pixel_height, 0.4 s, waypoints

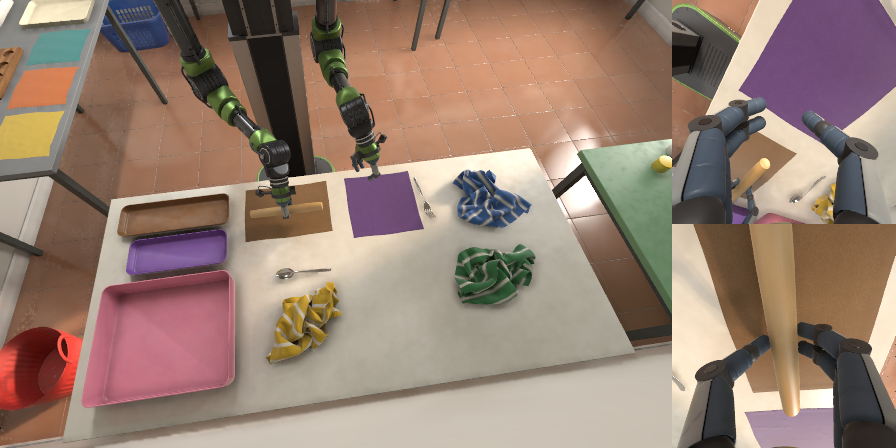R -191 1000 553, 0 100 0, -13 0 99, 26, tips 0 -22 145, 12 21 147, -12 21 147. L 89 924 659, 0 100 0, 63 0 -78, 40, tips 0 29 146, 12 -28 147, -12 -28 147. Base. Camera 1057, -1 90 44, 100 1 0

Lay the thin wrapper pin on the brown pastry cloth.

R286202033500500500485t500514495i500487496m500487496 L364171132500500500501t500500500i500500500m500500500 B500500500
